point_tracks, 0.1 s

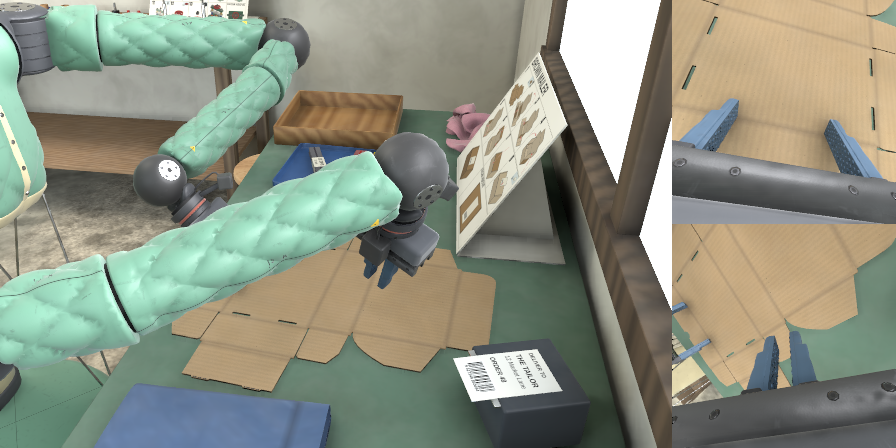R 59 69 894, -12 62 78, 77 56 -32, 14. L -154 72 1130, 69 70 19, -27 49 -83, 96. Base. Camera 650, -1 -86 -51
0: (393.7, 218.8, 0.801)
1: (367.7, 265.7, 0.900)
2: (387.0, 280.0, 0.889)
10: (197.2, 216.1, 1.107)
11: (234.1, 282.9, 1.082)
12: (259.4, 246.8, 1.178)
base: (0.000, 0.000, 0.000)

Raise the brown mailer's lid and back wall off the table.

0: (402.6, 221.7, 0.801)
1: (383.3, 270.4, 0.901)
2: (399.8, 288.9, 0.881)
10: (198.8, 220.4, 1.111)
11: (235.0, 287.7, 1.087)
12: (259.8, 251.2, 1.184)
